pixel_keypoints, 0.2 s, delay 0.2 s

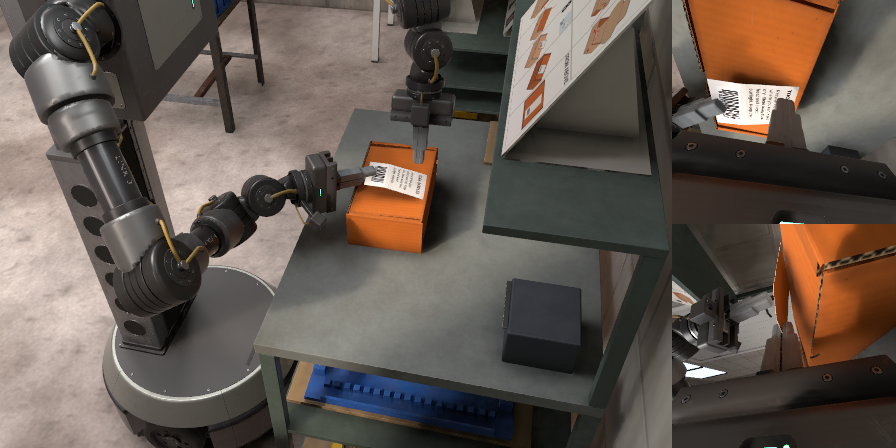R 62 -96 1294, 94 -21 28, -2 76 65, 0. L 157 -129 1288, -2 87 48, 97 13 -20, 0. Base. Camera 1725, -4 -74 -67

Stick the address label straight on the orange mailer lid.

R470448505 L584343499584433499574432499 B500500500
